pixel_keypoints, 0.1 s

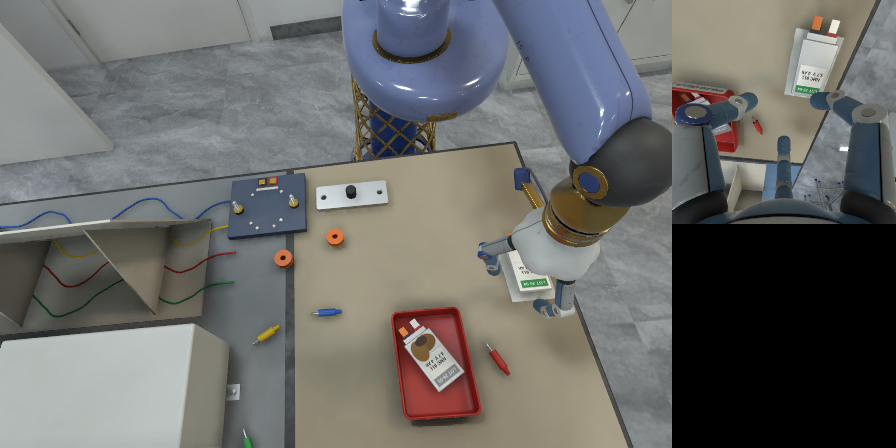R 267 73 533, 12 49 86, 95 20 -25, 67, tips 0 -41 144, 36 20 144, -36 21 144. Base. Camera 620, -12 -48 -87

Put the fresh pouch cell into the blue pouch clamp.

R739493556672537550738568542t500500500i500500500m501499500
